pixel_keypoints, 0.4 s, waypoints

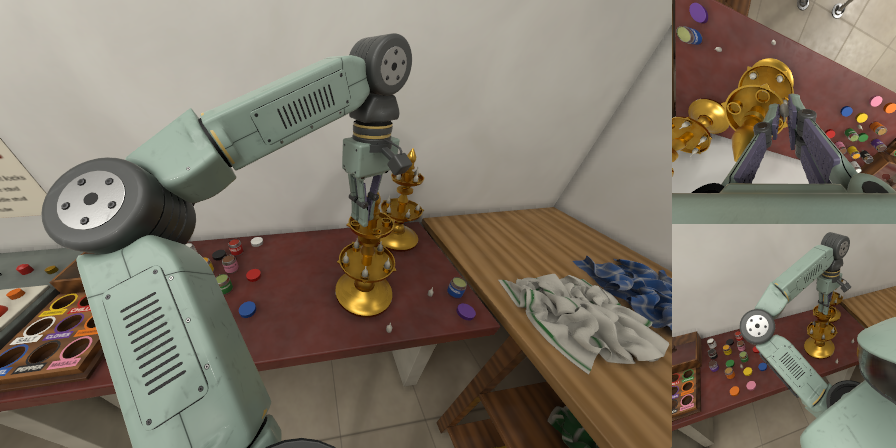R 58 -23 459, -1 82 58, -86 29 -42, 11. Base. Camera 566, 0 -82 -58

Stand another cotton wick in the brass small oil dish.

R548403547545483536536487544 B500500500
